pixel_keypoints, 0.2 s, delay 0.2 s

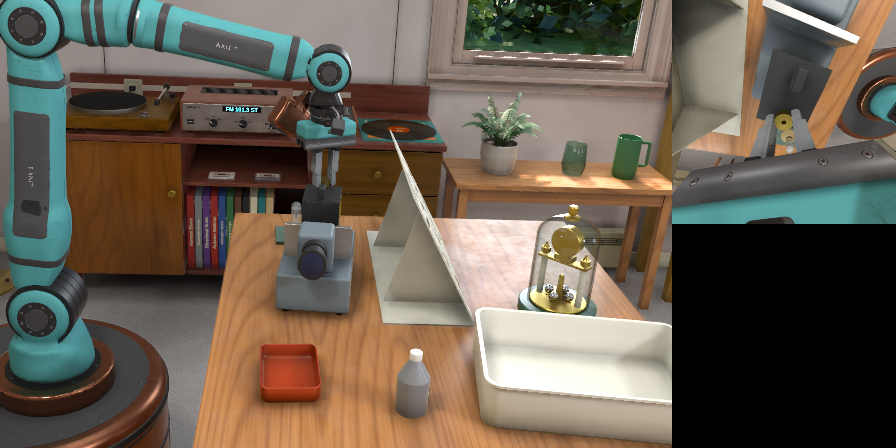R -24 -90 1604, -5 92 38, -88 14 -45, 22. Camera 725, 5 -92 -38

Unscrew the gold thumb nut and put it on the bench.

R490345500490426508484438490
